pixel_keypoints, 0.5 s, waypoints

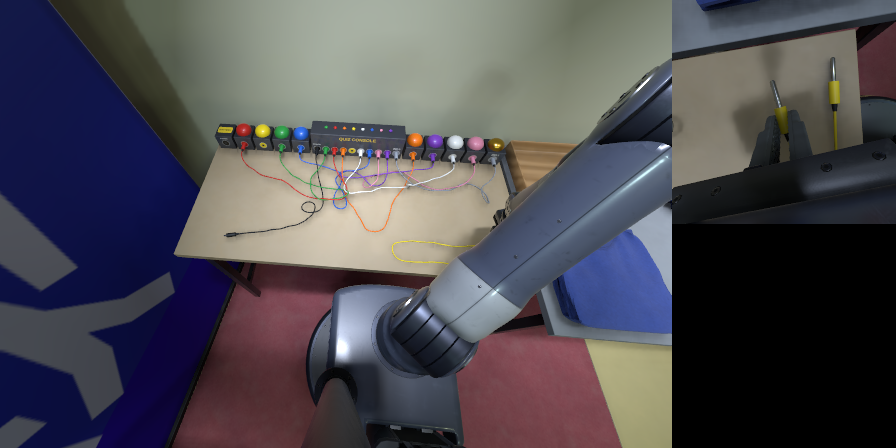R 493 56 736, 33 41 85, 7 89 -46, 12. Base. Head 5 62. Camera 729, 0 -47 -88

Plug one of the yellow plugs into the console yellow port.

R609454548602473547606480557 B500500500
